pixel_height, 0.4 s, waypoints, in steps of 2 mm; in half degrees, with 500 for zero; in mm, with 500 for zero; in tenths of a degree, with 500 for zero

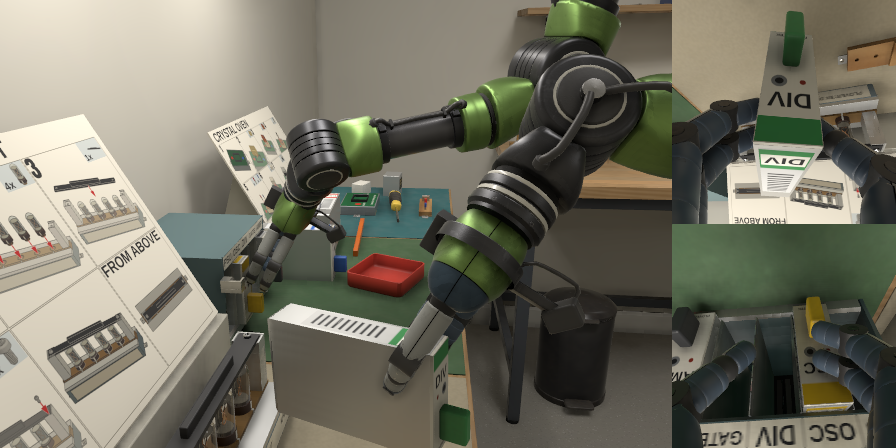R -119 350 837, -46 89 6, -14 0 -99, 41, tips 0 -30 145, 12 28 146, -12 29 146. L 56 264 426, -39 89 22, -50 0 -87, 28, tips 0 24 145, 12 -22 146, -12 -22 146. Base. Camera 1286, -1 31 95, 100 2 0

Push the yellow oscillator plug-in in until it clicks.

R277259475500503502532t500486500i500514500m500523501 L404362510500500500485t500466484i500528488m500531484 B501500500
